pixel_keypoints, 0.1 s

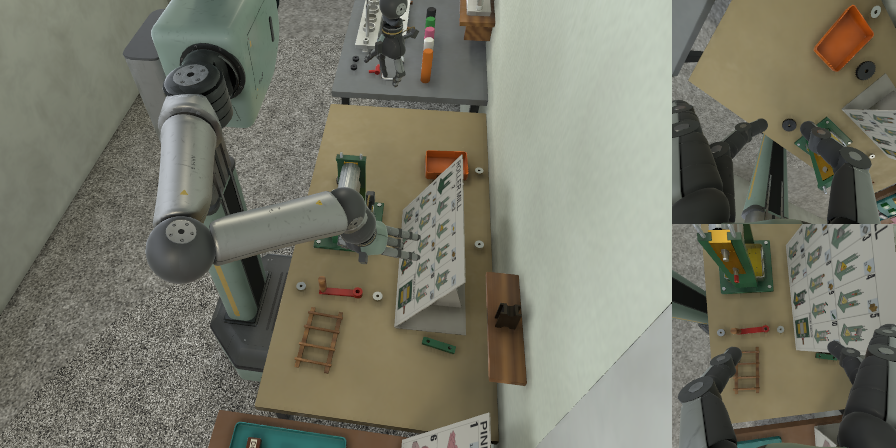R 84 50 1174, 20 22 95, 98 4 -22, 101, tips 0 -60 145, 23 100 131, 0 59 146, -23 101 130. L 167 -453 1565, 5 63 78, 49 66 -56, 38, tips 0 29 145, 23 -100 131, 0 -27 147, -23 -103 129. Base. Camera 1277, -5 -62 -78

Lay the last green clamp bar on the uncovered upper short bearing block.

R528518500509531500563535499t500500500i500504496m500500499r500502499 L554228499558286501549275498t500500500i500497497m500500500r500499500 B535483500
